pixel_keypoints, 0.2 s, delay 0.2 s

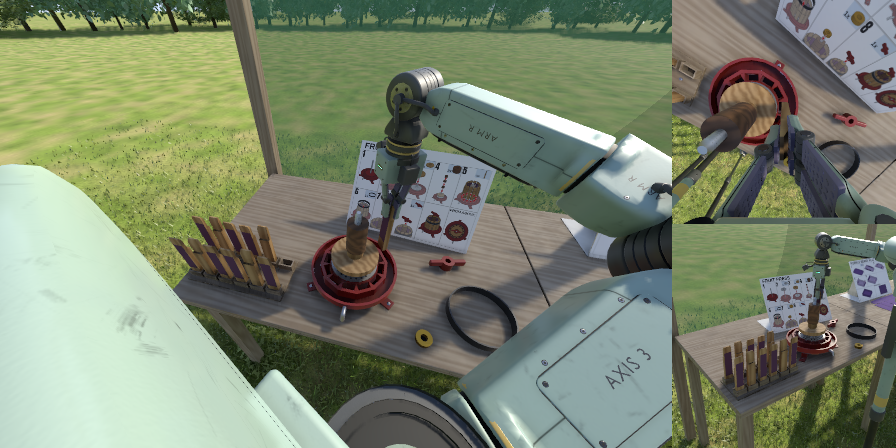R 128 -35 536, 0 72 70, 95 -21 22, 7. Base. Camera 1352, 0 -72 -69

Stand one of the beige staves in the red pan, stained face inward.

R558430527545493525552492521 B500500500
